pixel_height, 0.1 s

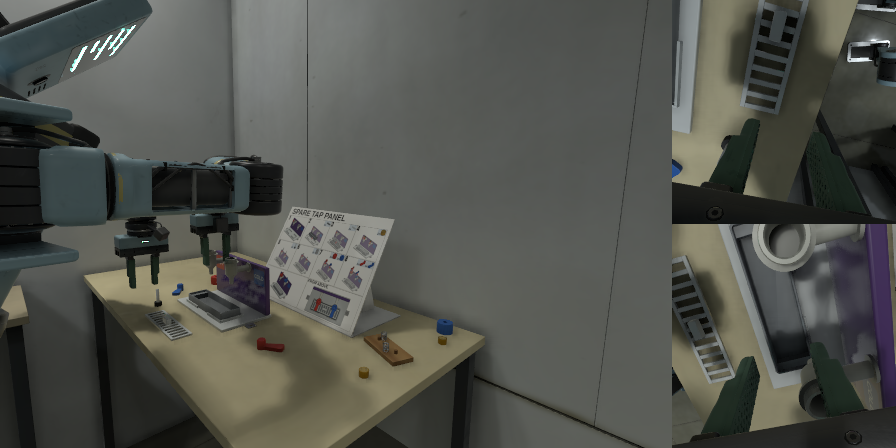R -311 226 911, 0 100 1, 74 -1 67, 43. L -483 277 873, -2 100 0, -70 -1 -71, 40. Base. Camera 376, 0 14 99, 100 -1 0

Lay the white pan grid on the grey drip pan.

R221238206499508499497 L154291078500502499500 B500500500
